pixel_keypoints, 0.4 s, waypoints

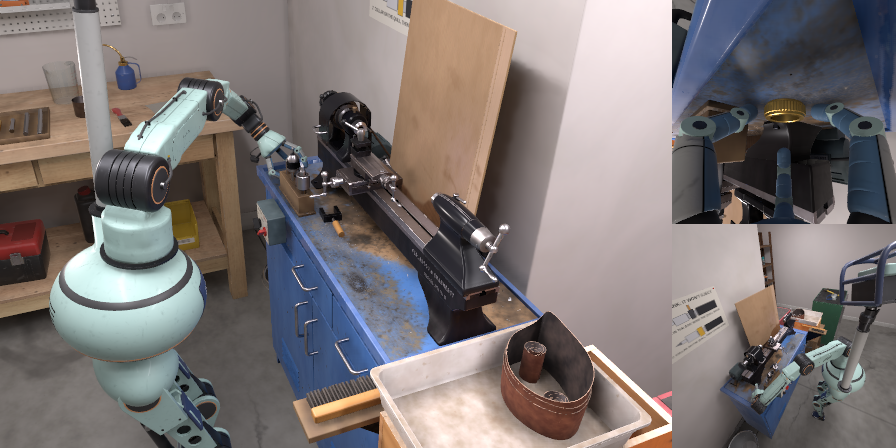R -128 -168 1954, 67 73 15, 64 -66 40, 69, tips 0 -42 146, 37 22 146, -37 21 147. Base. Camera 1755, 0 -85 -52

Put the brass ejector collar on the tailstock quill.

R433378501453430503466411498t500511500i490494500m511494499 B500500500
